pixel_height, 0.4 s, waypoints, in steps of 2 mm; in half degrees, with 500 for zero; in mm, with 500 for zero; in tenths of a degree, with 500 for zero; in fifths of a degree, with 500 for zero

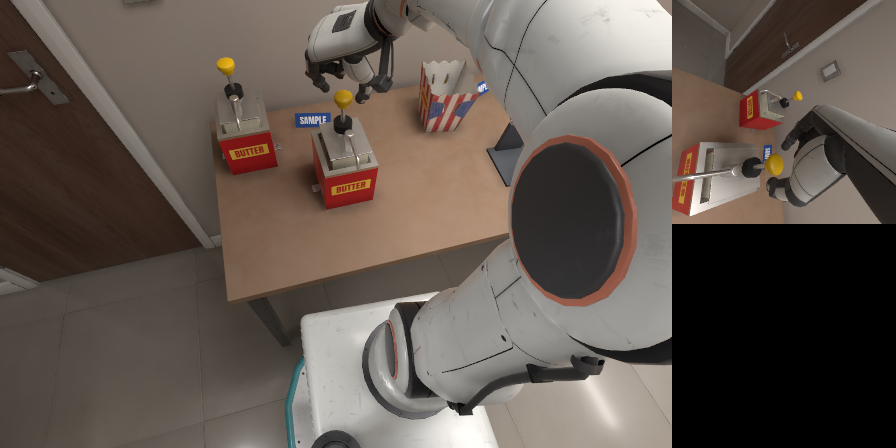R 13 455 581, 12 94 32, -92 -2 40, 36, tips 21 27 177, 22 107 178, 9 62 105, -14 57 93, -30 55 85. Base. Head -10 60. Camera 1548, 0 87 50, 100 0 0

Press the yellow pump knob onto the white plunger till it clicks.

R342076562493501511499t500500500i500500499m500500499r500500500l501500499 B500500500
